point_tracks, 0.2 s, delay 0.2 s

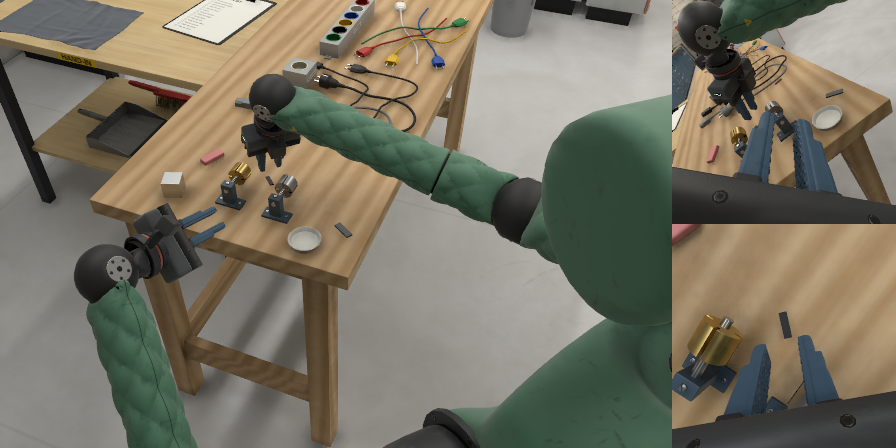R -141 -130 1396, -11 50 86, 91 -29 29, 26. L -205 -5 1091, 59 -38 71, 48 87 6, 18. Camera 951, 0 -71 -70
0: (270.4, 126.6, 1.292)
1: (258.6, 164.6, 1.389)
2: (278.8, 158.9, 1.402)
10: (154.3, 248.9, 1.006)
11: (216.9, 229.7, 1.092)
12: (205.6, 209.7, 1.090)

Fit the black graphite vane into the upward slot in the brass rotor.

0: (270.5, 129.2, 1.299)
1: (258.7, 166.8, 1.396)
2: (278.8, 161.1, 1.409)
10: (154.2, 248.8, 1.006)
11: (216.9, 229.6, 1.092)
12: (205.6, 209.6, 1.090)
